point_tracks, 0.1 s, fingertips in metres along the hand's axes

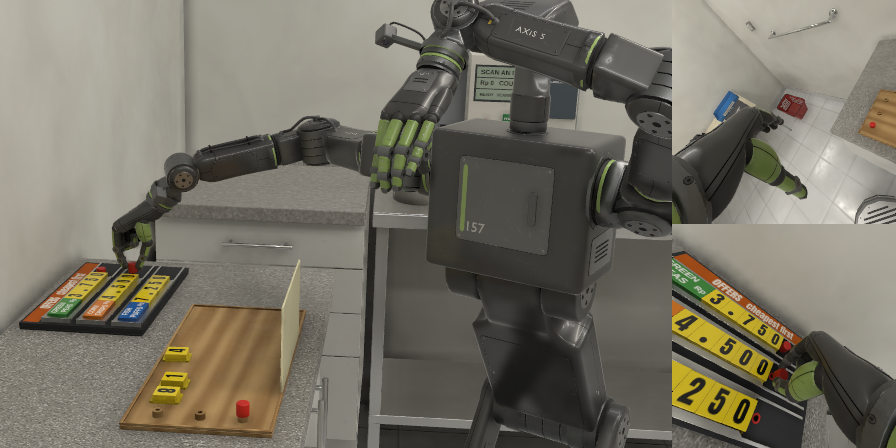R -426 82 1981, -2 97 25, -100 -5 9, 5, tips 16 33 124, 16 61 126, 7 45 63, -10 43 56, -22 41 51. L 88 -67 1251, -3 96 27, 56 -21 80, 96, tips 15 12 123, 21 -106 124, 4 -106 125, -13 -107 122, -28 -104 102. Base. Camera 671, 3 -96 -27
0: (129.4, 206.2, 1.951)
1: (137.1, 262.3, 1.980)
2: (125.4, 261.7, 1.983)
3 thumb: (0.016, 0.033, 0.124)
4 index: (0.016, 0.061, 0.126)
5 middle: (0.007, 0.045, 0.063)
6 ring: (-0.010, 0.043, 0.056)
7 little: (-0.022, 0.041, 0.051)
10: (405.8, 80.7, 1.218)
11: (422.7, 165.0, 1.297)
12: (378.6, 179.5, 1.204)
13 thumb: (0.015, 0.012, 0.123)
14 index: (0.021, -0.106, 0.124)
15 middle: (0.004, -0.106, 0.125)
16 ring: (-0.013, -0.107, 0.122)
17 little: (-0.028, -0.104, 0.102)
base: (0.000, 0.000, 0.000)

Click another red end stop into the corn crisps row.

0: (129.2, 208.3, 1.949)
1: (135.3, 264.3, 1.979)
2: (125.9, 263.7, 1.981)
3 thumb: (0.017, 0.044, 0.121)
4 index: (0.017, 0.050, 0.122)
6 ring: (-0.011, 0.043, 0.056)
10: (405.7, 80.7, 1.218)
11: (422.7, 164.9, 1.297)
12: (378.6, 179.5, 1.204)
